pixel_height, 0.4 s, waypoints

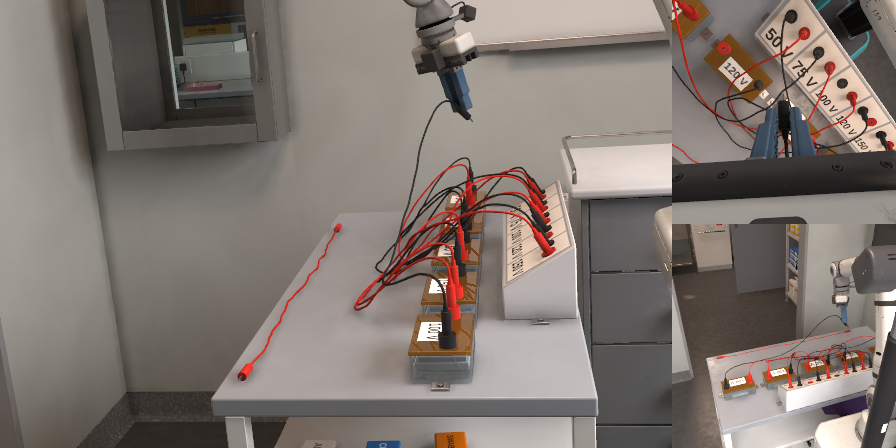R 208 225 1691, 27 96 3, 67 -16 -72, 12. Camera 516, -2 25 97, 100 9 0

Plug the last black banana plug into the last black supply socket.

R521137234479542520489
